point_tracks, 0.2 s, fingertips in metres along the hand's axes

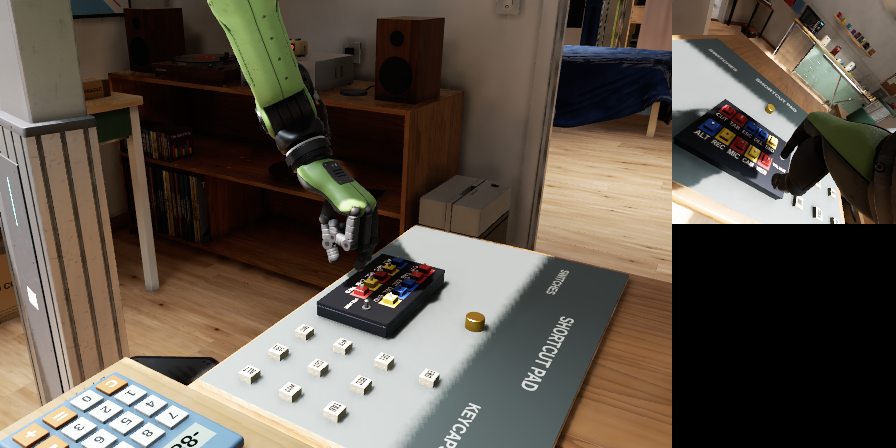R 15 47 841, -5 96 28, 81 21 -56, 14, tips 15 26 124, 15 67 126, 6 43 74, -10 40 66. Base. Camera 445, 0 -93 -37
0: (350.8, 172.2, 0.807)
1: (336.2, 253.8, 0.851)
2: (356.0, 259.5, 0.832)
3 thumb: (0.015, 0.026, 0.124)
4 index: (0.015, 0.067, 0.126)
5 middle: (0.006, 0.043, 0.074)
6 ring: (-0.010, 0.040, 0.066)
base: (0.000, 0.000, 0.000)

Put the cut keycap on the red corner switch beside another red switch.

0: (350.2, 172.7, 0.806)
1: (335.5, 254.2, 0.850)
2: (355.5, 260.0, 0.831)
3 thumb: (0.015, 0.027, 0.124)
6 ring: (-0.010, 0.040, 0.065)
base: (0.000, 0.000, -0.061)
